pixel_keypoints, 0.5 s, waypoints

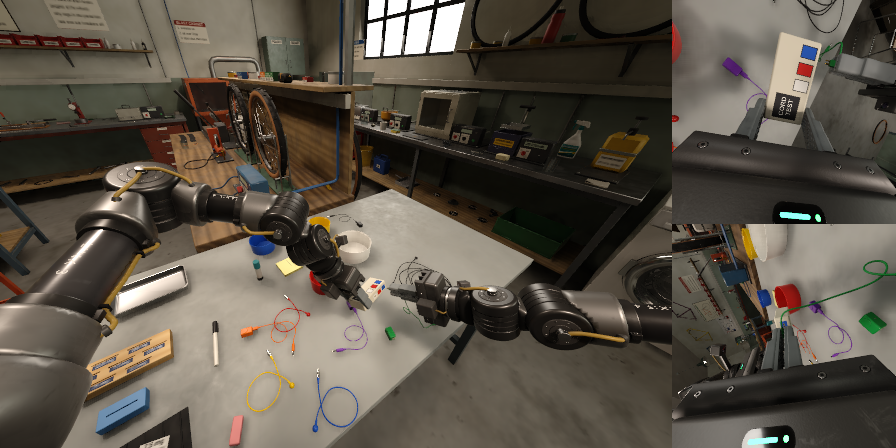R 150 166 565, -68 2 73, 32 91 28, 4. L 55 191 561, 52 70 48, 69 -1 -73, 49. Base. Camera 601, 0 -83 -56

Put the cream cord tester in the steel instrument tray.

R601611521553591520554599516 L496569500530616507512607494 B500500500
